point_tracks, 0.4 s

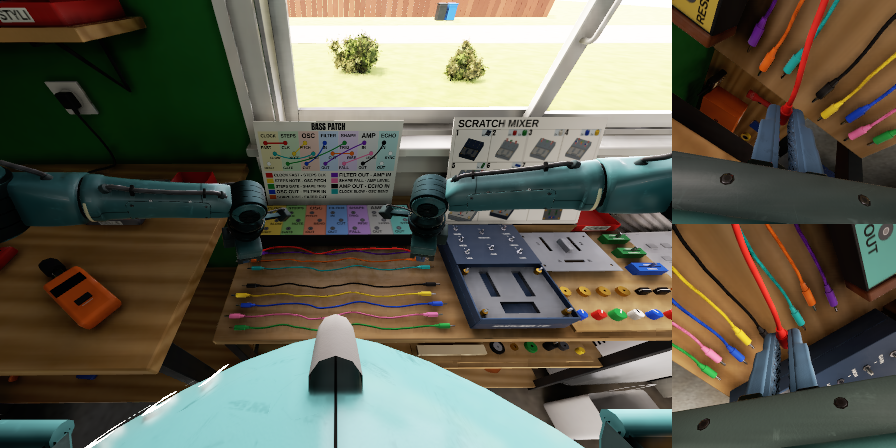R 210 74 572, 21 59 78, 27 -80 53, 9. L -226 78 571, -33 56 76, 35 82 -46, 9. Base. Head 0 46. Camera 560, 0 -70 -72
0: (424.2, 224.7, 0.478)
1: (419.4, 258.3, 0.564)
2: (420.3, 247.9, 0.580)
10: (245.2, 228.0, 0.480)
11: (244.6, 259.8, 0.564)
12: (242.6, 249.4, 0.578)
base: (0.000, 0.000, 0.000)
head: (-0.001, 0.802)

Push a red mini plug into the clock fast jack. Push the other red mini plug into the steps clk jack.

0: (437.3, 223.9, 0.464)
1: (416.5, 252.1, 0.563)
2: (418.8, 245.4, 0.572)
10: (236.4, 228.2, 0.465)
11: (247.0, 254.2, 0.565)
12: (243.6, 247.6, 0.571)
head: (-0.001, 0.800)
